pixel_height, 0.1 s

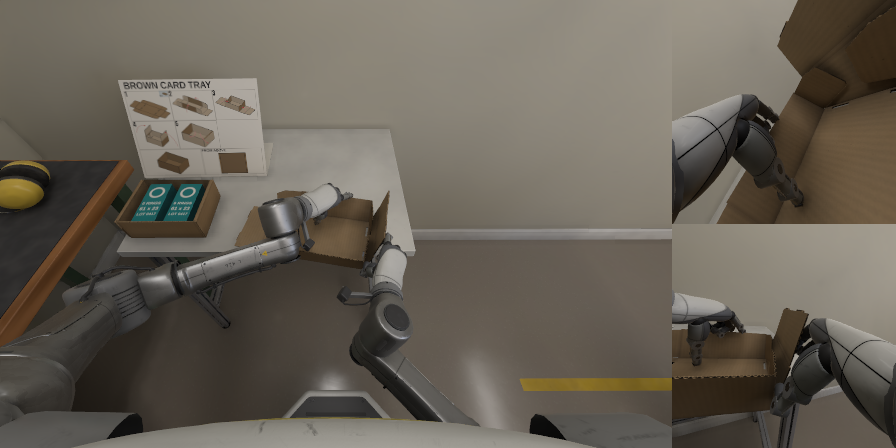R 91 594 370, -22 73 65, 54 -46 70, 27, tips 15 20 121, 17 78 123, 7 47 74, -11 44 66. L -5 607 532, 17 86 47, -74 43 -52, 77, tips 8 14 132, 17 -112 134, 6 -47 80, -11 -43 71. Base. Head 0 52. Camera 649, 0 79 62, 100 0 0

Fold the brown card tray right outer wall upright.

R368245064506499495490t500503501i500496500m500500503r500500502 L335212027500505496481t501492502i502513504 B500500500
